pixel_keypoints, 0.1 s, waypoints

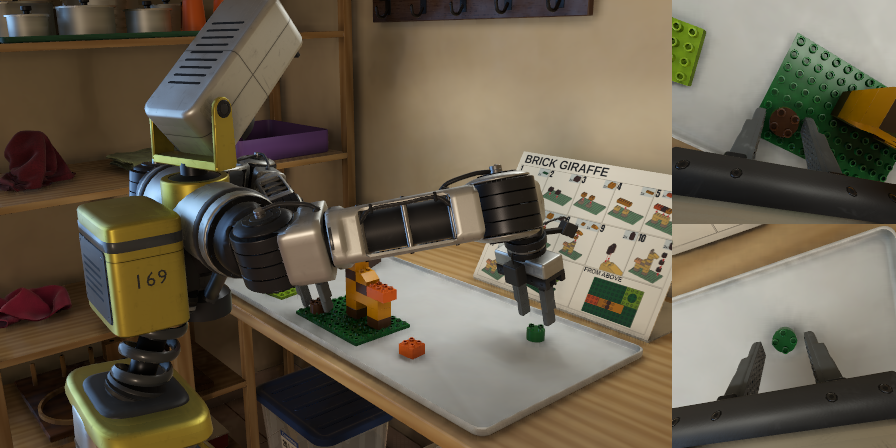R 349 154 1237, 24 89 38, 54 21 -82, 46. L -37 151 1377, 24 82 51, 79 14 -60, 42. Base. Camera 549, -3 -96 -27

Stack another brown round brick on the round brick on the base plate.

R690540500684621500712639500 L463540500493620499468610500 B500500500
